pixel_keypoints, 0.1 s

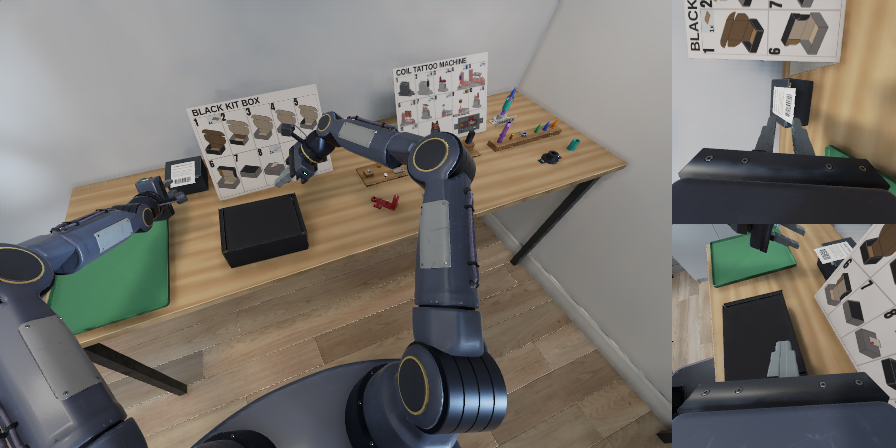R -160 -118 832, -70 51 50, -12 -78 62, 0. L -492 -108 870, -11 -43 90, 12 89 44, 22. Base. Camera 747, 0 -62 -78

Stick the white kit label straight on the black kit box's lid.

R470397500 L318468510338454508333435507 B500500500
